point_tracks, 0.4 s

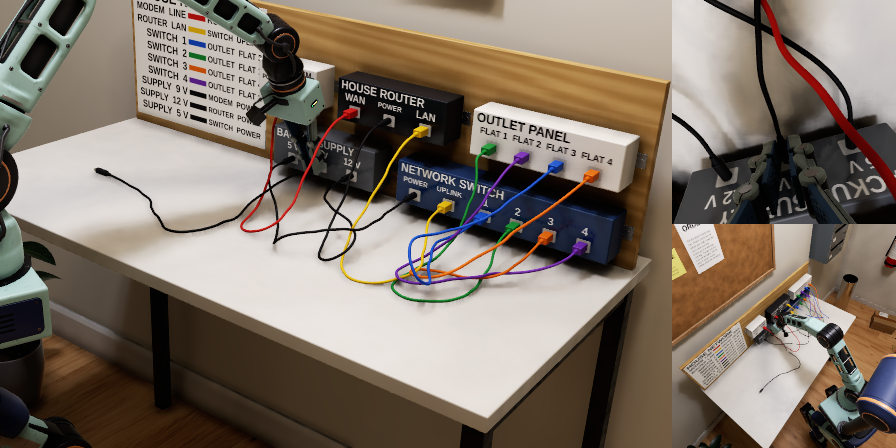R -44 -117 1797, 21 70 68, -80 -27 53, 10. Base. Camera 1492, 4 -91 -41
0: (296.3, 111.1, 1.716)
1: (317.9, 162.7, 1.789)
2: (305.1, 158.8, 1.805)
base: (0.000, 0.000, 0.000)

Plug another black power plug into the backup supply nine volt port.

0: (300.3, 110.3, 1.725)
1: (320.2, 160.3, 1.802)
2: (311.9, 157.8, 1.813)
